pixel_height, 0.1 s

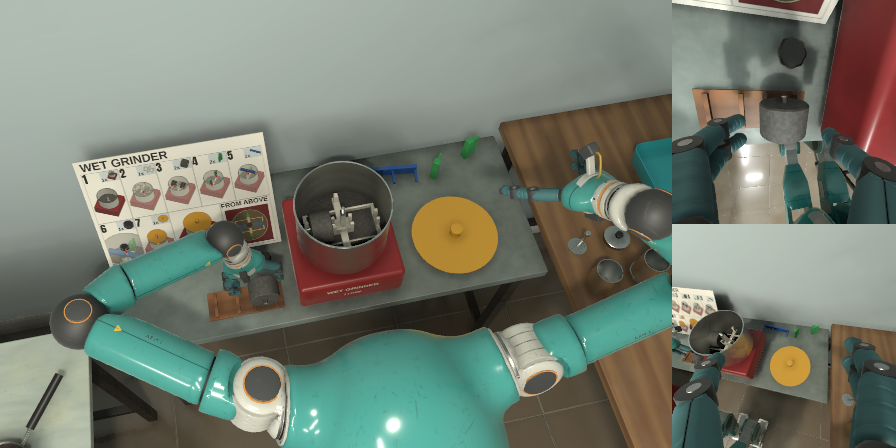R 372 905 570, -35 65 68, 90 2 44, 126, tips 0 -75 146, 12 74 147, -12 74 147. L -162 1305 533, 17 99 2, 96 -17 20, 83, tips 0 51 145, 12 -50 147, -12 -50 147. Base. Camera 1402, 1 89 46, 100 -1 0

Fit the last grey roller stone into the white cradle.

R543174497 L260285070500500500501t500500500i500500500m500500500 B500500500
